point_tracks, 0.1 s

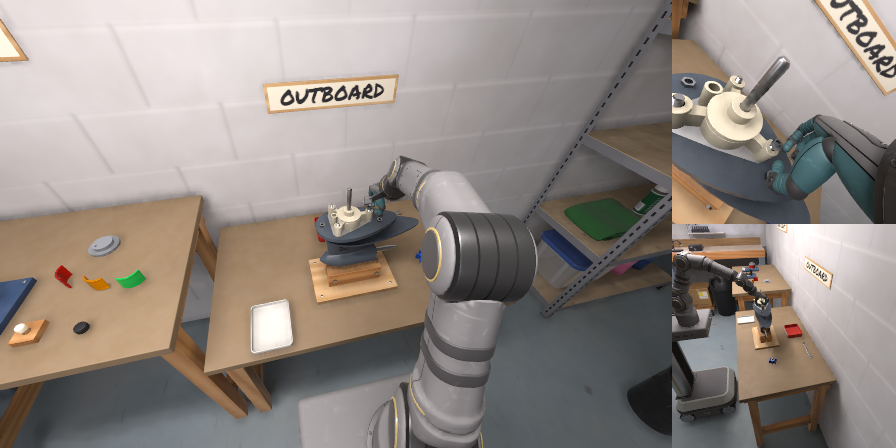R 111 -38 760, 0 72 70, -22 -68 70, 8, tips 15 25 90, 15 54 91, 5 36 62. Base. Head -12 44. Camera 805, 0 -72 -69
0: (379.0, 173.7, 0.676)
1: (375.7, 212.8, 0.750)
2: (372.6, 206.5, 0.769)
3: (0.015, 0.025, 0.090)
4: (0.015, 0.054, 0.091)
5: (0.005, 0.036, 0.062)
base: (0.000, 0.000, 0.000)
head: (-0.208, 0.768)

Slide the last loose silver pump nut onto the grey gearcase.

0: (373.1, 172.8, 0.679)
1: (370.4, 211.9, 0.753)
2: (367.5, 205.8, 0.772)
3: (0.015, 0.025, 0.091)
4: (0.014, 0.054, 0.091)
5: (0.005, 0.037, 0.062)
head: (-0.207, 0.767)
